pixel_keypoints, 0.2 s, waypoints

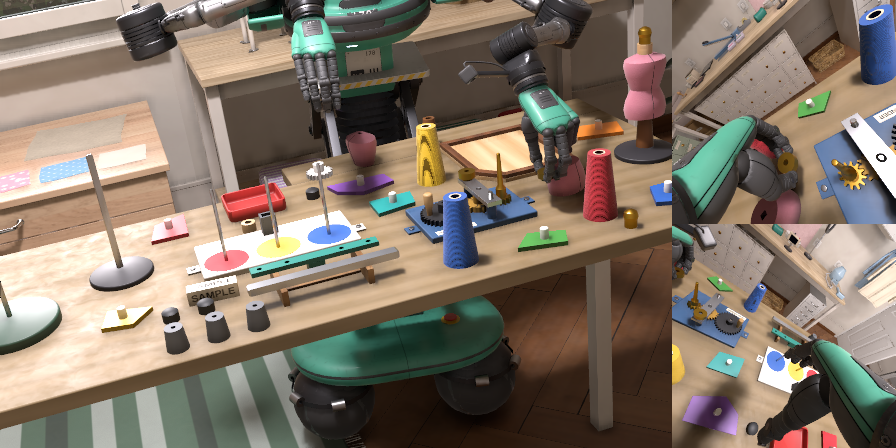R -10 -232 1604, 14 90 41, 10 40 -91, 96, tips 15 -12 123, 21 106 124, 4 106 125, -13 107 122, -28 104 102. L 353 -90 1508, 14 90 42, -36 -35 87, 22, tips 15 -28 124, 24 -65 125, 6 -66 125, -10 -43 56, -22 -42 51. Camera 671, -14 -90 -42

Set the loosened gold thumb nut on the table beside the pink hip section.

R483207500490293500496319500 L706343508703439504713446513t501487496i499507498m500507498r500500500l501501501
